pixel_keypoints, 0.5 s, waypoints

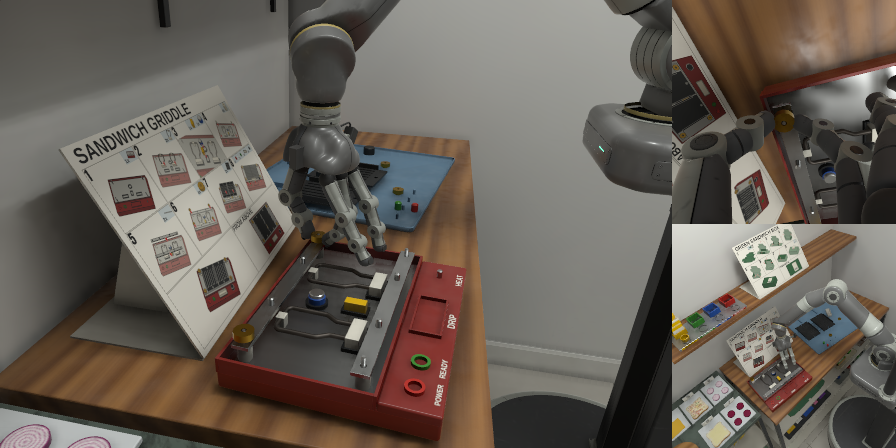R -28 10 836, -3 91 42, 82 26 -50, 17, tips 0 -22 175, 30 96 176, 0 19 178, -30 107 171. Base. Camera 1301, 3 -91 -42

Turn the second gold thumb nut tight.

R484400499470500503494513496t500493500i500504498m500507501r500503498
